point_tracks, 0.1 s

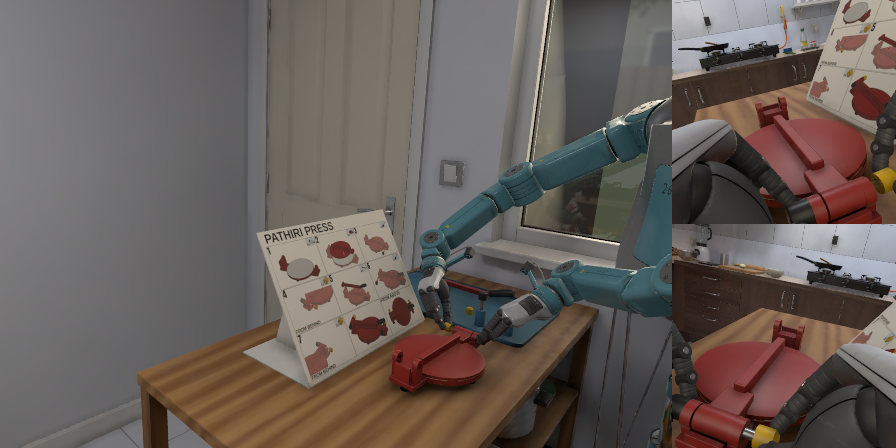R 247 224 1028, 26 91 -31, -68 -5 -73, 4, tips 16 34 125, 15 60 125, 6 45 62. L 317 244 963, -54 72 43, 66 5 75, 7, tips 15 -31 124, 16 -60 125, 7 -45 63. Base. Camera 466, 4 -98 -21
0: (426.4, 271.7, 1.065)
1: (446.3, 321.1, 1.036)
2: (440.9, 322.3, 1.019)
3: (0.016, 0.034, 0.125)
4: (0.015, 0.060, 0.125)
5: (0.006, 0.045, 0.062)
10: (524.4, 301.1, 0.911)
11: (486.3, 336.8, 0.973)
12: (481.1, 338.6, 0.953)
13: (0.015, -0.031, 0.124)
14: (0.016, -0.060, 0.125)
15: (0.007, -0.045, 0.063)
base: (0.000, 0.000, 0.000)

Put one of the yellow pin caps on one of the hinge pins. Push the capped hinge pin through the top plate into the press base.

0: (428.5, 272.3, 1.062)
1: (448.1, 321.9, 1.032)
2: (443.6, 322.9, 1.017)
3: (0.017, 0.048, 0.121)
4: (0.018, 0.046, 0.120)
10: (524.4, 301.0, 0.911)
11: (485.7, 336.9, 0.970)
12: (481.8, 338.2, 0.955)
13: (0.016, -0.045, 0.119)
14: (0.018, -0.047, 0.121)
